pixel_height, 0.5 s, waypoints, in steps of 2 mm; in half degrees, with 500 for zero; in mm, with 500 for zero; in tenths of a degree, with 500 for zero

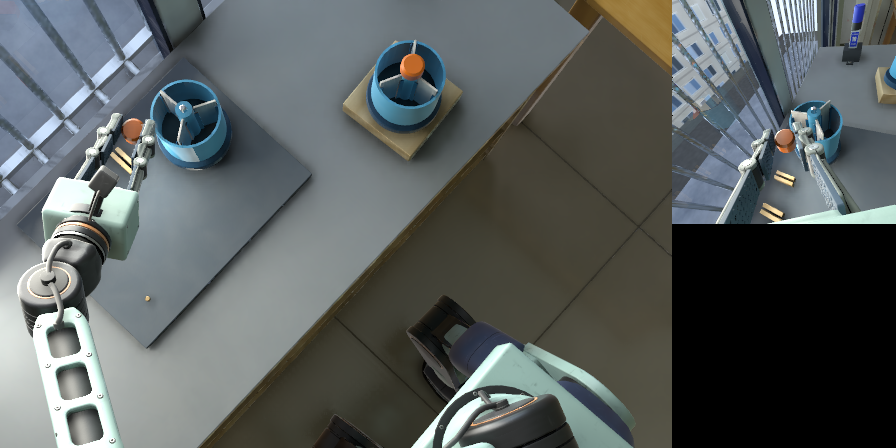R -233 1211 315, 15 57 80, 98 1 -19, 29. Base. Camera 2144, 2 99 16, 100 -2 0

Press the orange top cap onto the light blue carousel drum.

R176106481500474499471 B500500500
